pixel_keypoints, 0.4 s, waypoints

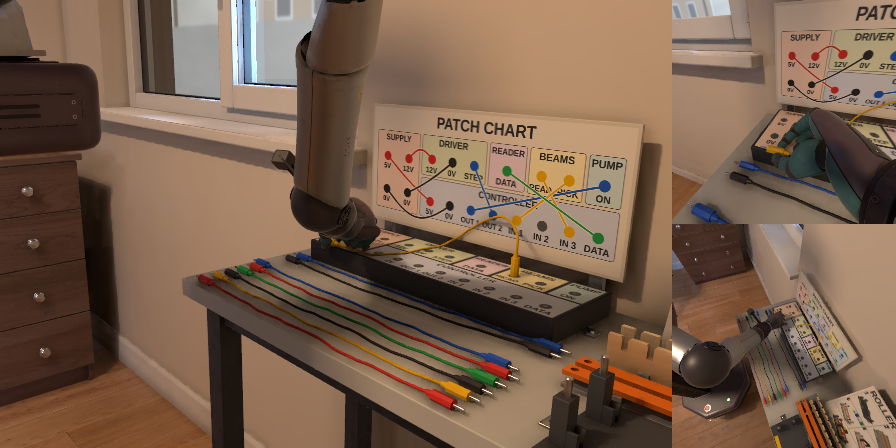R -4 28 1049, -28 55 79, 72 -42 55, 1, tips 18 36 124, 16 59 126, 7 44 69, -10 41 61, -22 40 55. Base. Camera 332, 1 -97 -25

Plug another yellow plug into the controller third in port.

R523449489499521489506515487t499509497i501488496m500500500r500500501l500500500 B500500500
